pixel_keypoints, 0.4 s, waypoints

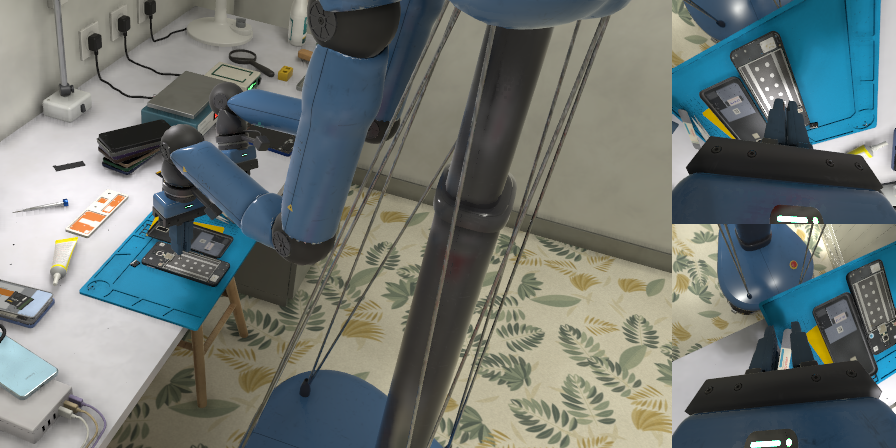R -202 -40 1616, 10 98 19, -49 22 -85, 22. L -300 40 1461, -13 80 59, -76 30 -58, 7. Base. Camera 989, 13 -80 -59

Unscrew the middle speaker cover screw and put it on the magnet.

R398388500 L358456501352530506362533495 B500500500
